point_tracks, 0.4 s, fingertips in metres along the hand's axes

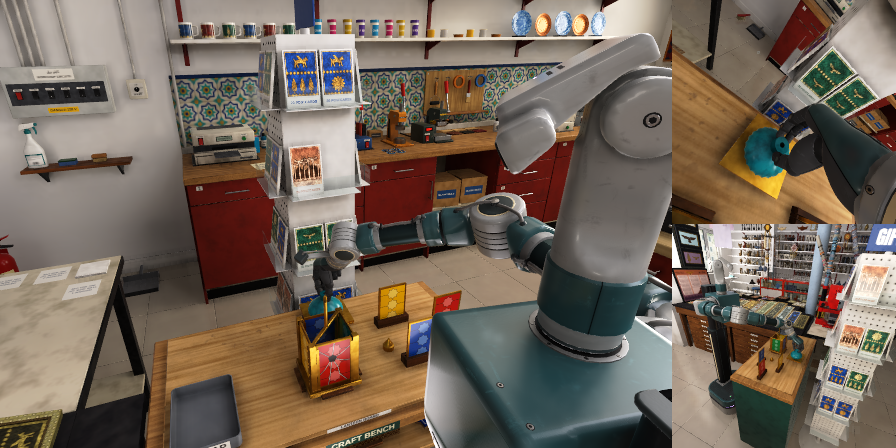R -29 183 1034, 2 92 40, -39 -36 85, 21, tips 15 29 124, 23 65 125, 5 65 126, -10 43 56, -22 42 51. Base. Camera 1482, -2 -92 -40
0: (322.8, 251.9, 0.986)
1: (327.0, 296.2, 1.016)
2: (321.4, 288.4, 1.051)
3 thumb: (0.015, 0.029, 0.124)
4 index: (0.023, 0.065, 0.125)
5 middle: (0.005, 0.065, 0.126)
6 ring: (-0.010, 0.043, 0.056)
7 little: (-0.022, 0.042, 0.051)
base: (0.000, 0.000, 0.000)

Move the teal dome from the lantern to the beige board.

0: (323.3, 258.8, 0.993)
1: (326.4, 301.0, 1.030)
2: (322.9, 295.9, 1.052)
3 thumb: (0.015, 0.044, 0.120)
4 index: (0.022, 0.059, 0.123)
5 middle: (0.006, 0.057, 0.123)
6 ring: (-0.010, 0.044, 0.055)
7 little: (-0.021, 0.041, 0.052)
